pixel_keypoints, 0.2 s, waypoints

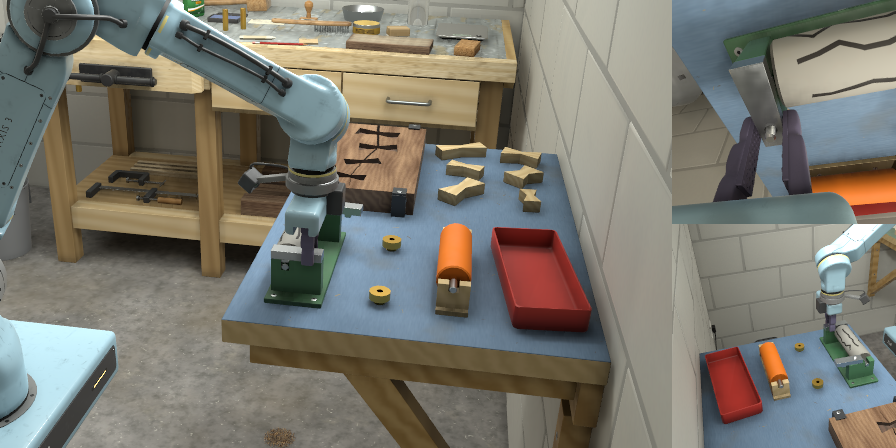R -34 33 1130, -3 91 42, 15 -41 90, 20. Camera 571, 3 -91 -42

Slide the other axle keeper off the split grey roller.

R476406497473534505476524489
